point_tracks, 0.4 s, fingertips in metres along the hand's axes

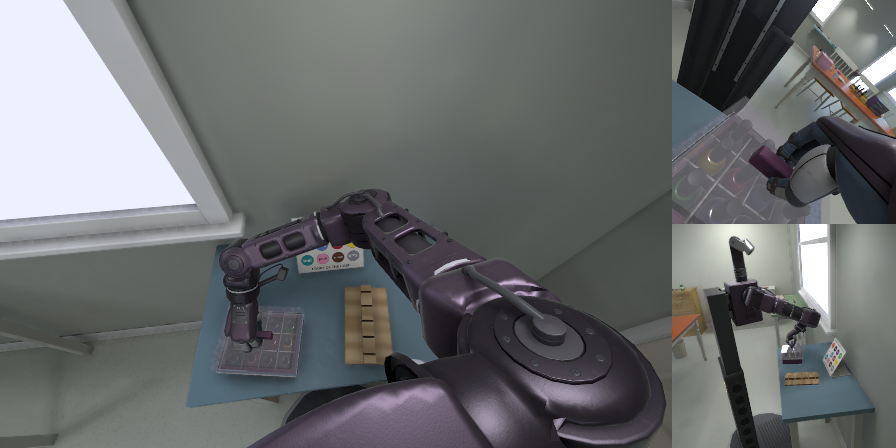R -178 251 581, 0 62 78, -4 78 -62, 9, tips 13 28 104, 20 50 105, 5 50 105, -9 35 48, -18 35 43. Base. Camera 720, 0 -60 -80
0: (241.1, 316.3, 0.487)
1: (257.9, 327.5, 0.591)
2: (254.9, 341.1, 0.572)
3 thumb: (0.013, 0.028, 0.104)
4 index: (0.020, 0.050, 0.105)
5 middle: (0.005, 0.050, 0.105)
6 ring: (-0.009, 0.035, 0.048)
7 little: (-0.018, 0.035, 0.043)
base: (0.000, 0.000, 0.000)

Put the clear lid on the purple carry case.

0: (241.1, 316.4, 0.486)
1: (258.0, 327.7, 0.589)
2: (255.0, 341.1, 0.572)
3 thumb: (0.012, 0.027, 0.104)
4 index: (0.020, 0.051, 0.105)
6 ring: (-0.009, 0.035, 0.047)
